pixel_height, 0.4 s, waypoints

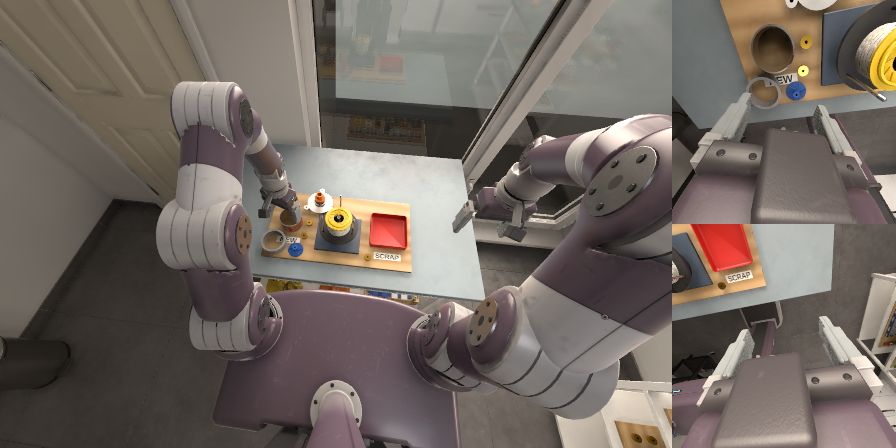R 340 520 285, 0 100 0, 99 0 -12, 94. L -168 695 439, -1 100 1, 89 1 -45, 88. Base. Head 7 60. Camera 884, 0 87 49, 100 0 0

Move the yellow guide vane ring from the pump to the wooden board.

R479227363500500500500 L325204227500470498500 B500500500
